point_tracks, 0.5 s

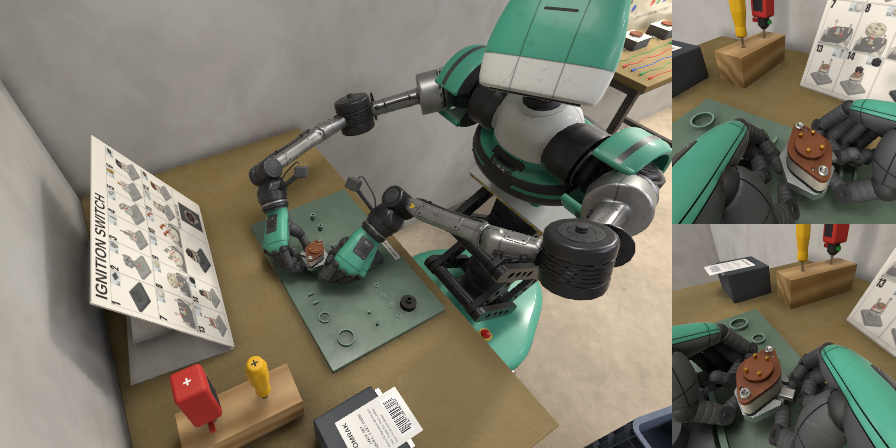R -63 87 889, 59 68 44, -32 70 -64, 1, tips 17 35 106, 18 58 108, 6 44 74, -10 40 66, -21 39 59. L -28 97 880, -58 38 71, 32 -70 64, 1, tips 18 -36 106, 18 -59 108, 6 -44 74, -10 -40 66, -21 -39 59. Base. Camera 745, 0 -67 -74
0: (271.3, 225.8, 0.835)
1: (308.5, 258.6, 0.895)
2: (305.1, 265.7, 0.882)
3: (0.017, 0.035, 0.106)
4: (0.018, 0.058, 0.108)
5: (0.006, 0.044, 0.074)
6: (-0.010, 0.040, 0.066)
7: (-0.021, 0.039, 0.059)
10: (356.4, 248.4, 0.795)
11: (324.0, 263.3, 0.887)
12: (320.8, 270.6, 0.874)
13: (0.018, -0.036, 0.106)
14: (0.018, -0.059, 0.108)
15: (0.006, -0.044, 0.074)
16: (-0.010, -0.040, 0.066)
17: (-0.021, -0.039, 0.059)
base: (0.000, 0.000, 0.000)

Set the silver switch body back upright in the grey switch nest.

0: (273.2, 225.0, 0.832)
1: (310.0, 258.1, 0.892)
2: (306.5, 265.2, 0.879)
6: (-0.010, 0.040, 0.067)
10: (354.9, 247.0, 0.793)
11: (322.6, 262.1, 0.886)
12: (319.5, 269.2, 0.873)
16: (-0.010, -0.040, 0.065)
